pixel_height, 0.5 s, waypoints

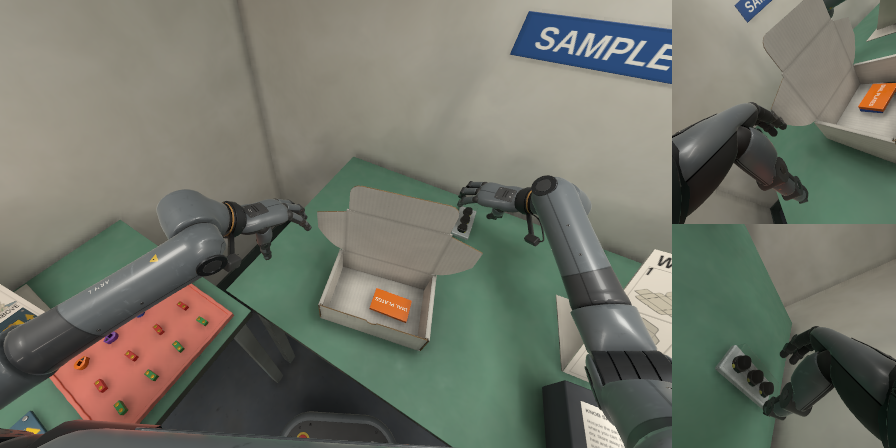R 406 570 530, 9 87 48, -84 -19 50, 70, tips 17 4 124, 27 90 125, 6 90 124, -16 90 121. L -112 482 357, 16 98 15, -72 22 -66, 90, tips 17 7 124, 28 -100 125, 6 -100 125, -17 -100 121. Base. Head 3 50. Camera 648, 0 77 64, 100 0 0

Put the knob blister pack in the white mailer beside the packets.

R467218026503501504499t500500500i500500500m500500500r500500500 L285237166500500500499t500500500i500500500m500500500r500500500 B500500500
